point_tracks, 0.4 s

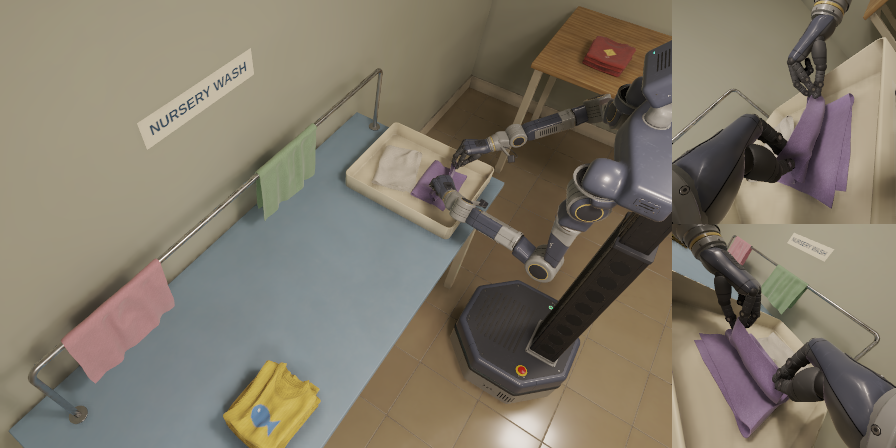R 474 -229 1892, -50 56 66, -86 -24 -44, 0, tips 15 43 125, 24 48 125, 7 53 127, -10 43 56, -22 41 51. L 383 -126 1822, -21 16 96, 4 99 -15, 0, tips 16 -37 125, 26 -51 126, 7 -51 126, -10 -43 56, -22 -42 51. Base. Camera 2218, 3 -61 -79
0: (477.8, 143.5, 1.813)
1: (458.4, 164.9, 1.897)
2: (454.6, 163.4, 1.888)
3: (0.015, 0.043, 0.125)
4: (0.024, 0.048, 0.125)
5: (0.007, 0.053, 0.127)
6: (-0.010, 0.043, 0.056)
7: (-0.022, 0.041, 0.051)
10: (451.2, 181.7, 1.706)
11: (437.2, 192.0, 1.820)
12: (436.8, 186.8, 1.823)
13: (0.016, -0.037, 0.125)
14: (0.026, -0.051, 0.126)
15: (0.007, -0.051, 0.126)
16: (-0.010, -0.043, 0.056)
17: (-0.022, -0.042, 0.051)
base: (0.000, 0.000, 0.000)

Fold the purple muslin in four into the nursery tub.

0: (485.4, 150.6, 1.826)
1: (465.0, 171.7, 1.906)
2: (461.4, 170.2, 1.896)
3: (0.017, 0.059, 0.119)
4: (0.022, 0.042, 0.123)
5: (0.006, 0.043, 0.122)
6: (-0.010, 0.044, 0.055)
7: (-0.021, 0.042, 0.050)
10: (457.2, 190.0, 1.714)
11: (442.9, 198.6, 1.829)
12: (442.7, 193.4, 1.832)
13: (0.017, -0.055, 0.119)
14: (0.021, -0.040, 0.122)
15: (0.006, -0.043, 0.122)
17: (-0.021, -0.042, 0.051)
